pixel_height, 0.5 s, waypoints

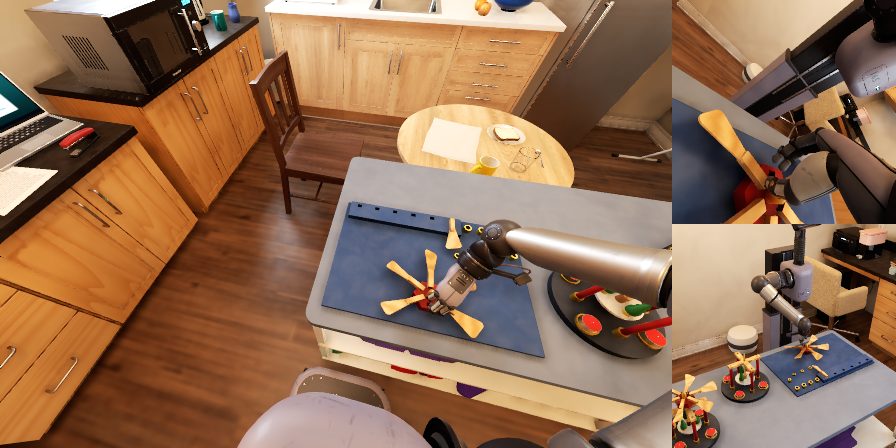R 235 553 182, -11 99 8, -69 -2 -72, 15, tips 12 25 104, 20 53 105, 5 53 105, -8 34 55. Base. Camera 606, 0 80 59, 100 0 0

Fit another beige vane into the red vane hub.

R444289078500513501512t503493501i500505500m500505500r500500500 B500500500
